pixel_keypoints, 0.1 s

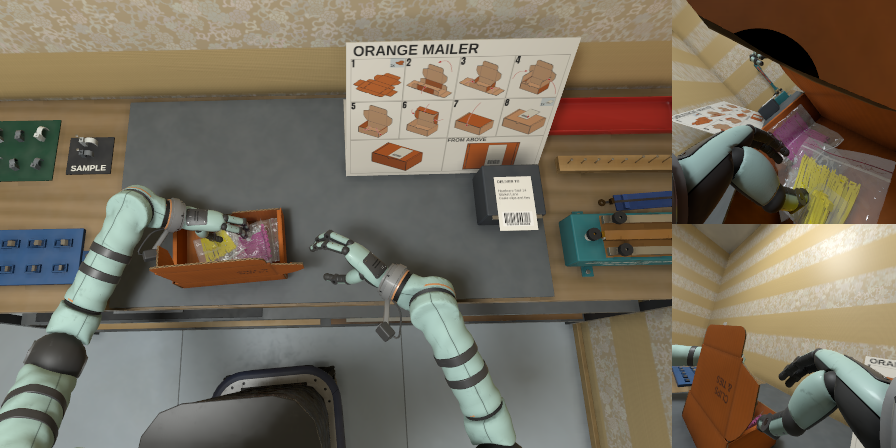R -23 66 845, -80 9 60, -34 -88 -33, 48, tips 13 9 105, 18 70 106, 3 70 105. L -220 25 1007, 35 35 87, -93 21 29, 45, tips 13 -11 104, 18 -69 105, 3 -69 105. Base. Camera 1808, 0 -28 -96

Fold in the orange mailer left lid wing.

R544549503492576501479531504t500500500i500500500m500500500 L360485505380521505410511503t500502500i500500500m500500500 B500500500
